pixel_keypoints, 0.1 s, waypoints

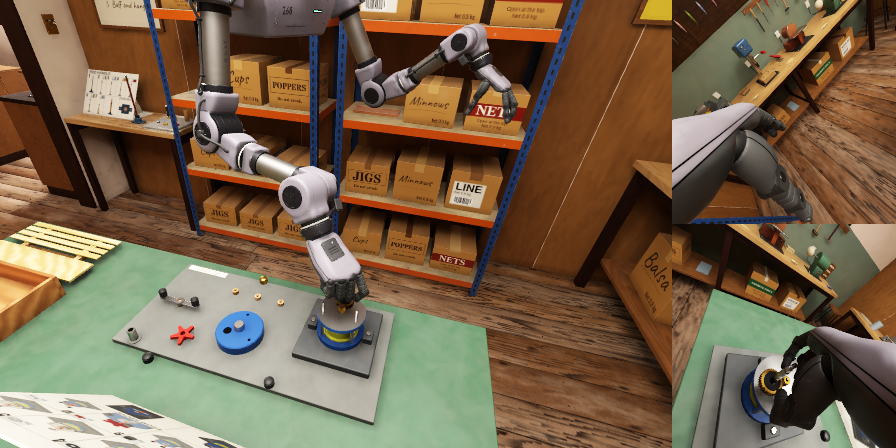R 11 146 684, -3 84 54, 67 42 -62, 15, tips 15 25 109, 23 67 110, 5 43 74, -11 40 66, -27 38 59. L 462 -331 1015, -4 84 54, -83 -33 45, 96, tips 15 12 123, 26 -105 124, 5 -106 125, -16 -106 122, -40 -102 103. Base. Camera 612, 4 -84 -55

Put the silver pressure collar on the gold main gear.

R486527483480590490490608480t500499500i500500500r500500500l500500500 L662273500 B500500500
